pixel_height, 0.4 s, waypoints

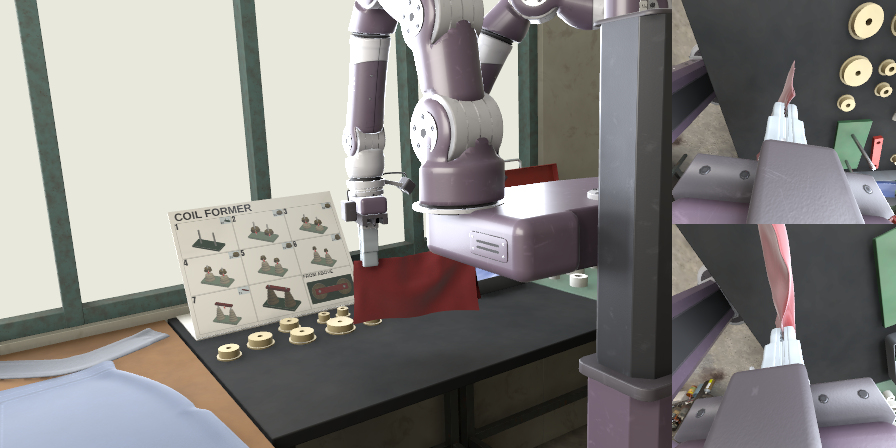R 215 271 1121, 0 100 -1, -24 1 97, 2. L 45 271 1085, -1 100 1, -25 -1 97, 2. Base. Camera 460, -1 18 98, 100 7 0

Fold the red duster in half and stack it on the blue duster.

R486242190501513499498 L399250190503514500498 B500500500
